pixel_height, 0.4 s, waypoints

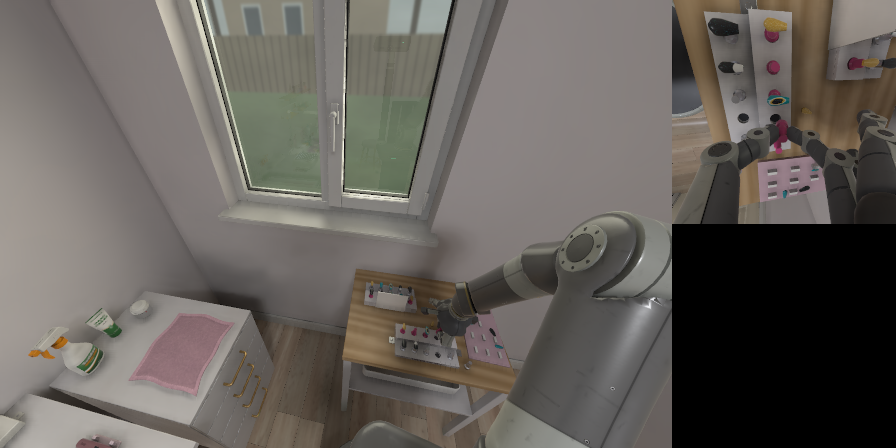R 383 803 407, 5 98 19, 25 -19 95, 7, tips 0 -18 175, 30 103 173, 0 12 177, -30 102 174. Base. Camera 891, 0 62 79, 100 0 0

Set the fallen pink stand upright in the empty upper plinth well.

R440331078500500500493t500512496i500497501m500481491r500496502 B500500500
